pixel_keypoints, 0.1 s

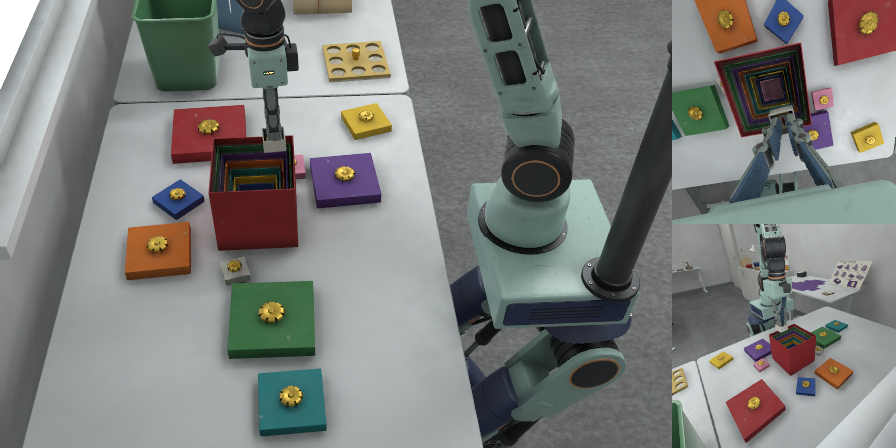R -112 -171 1365, 2 70 71, -13 -71 70, 13. Base. Camera 1857, 0 -70 -71

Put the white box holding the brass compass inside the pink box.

R417302506423395504423374507 B500500500
